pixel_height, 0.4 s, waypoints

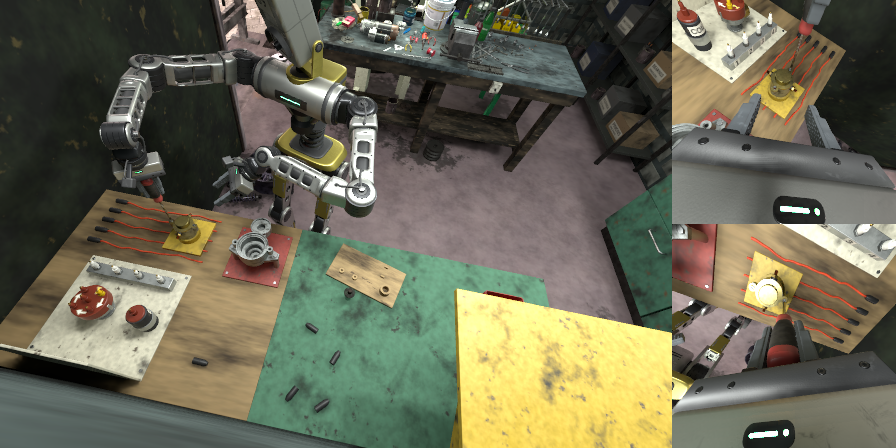R -469 753 581, 0 100 0, -91 0 -42, 29. L -295 780 608, -76 62 -20, -25 0 97, 62. Base. Camera 996, 7 83 55, 100 -9 0

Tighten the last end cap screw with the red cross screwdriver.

R152190243500397500471 L217192216500501500501 B500500500
